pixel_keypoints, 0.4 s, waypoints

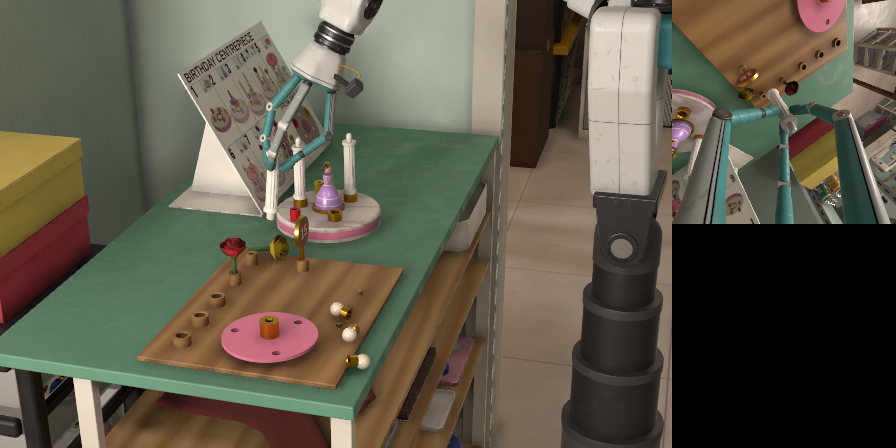R -97 -96 1773, -43 87 25, -87 -33 -36, 15, tips 0 -14 198, 13 8 198, -12 7 199. Camera 813, -2 -92 -40

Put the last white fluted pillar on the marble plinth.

R515277565491375566480368570t500507498i487494495m514494495
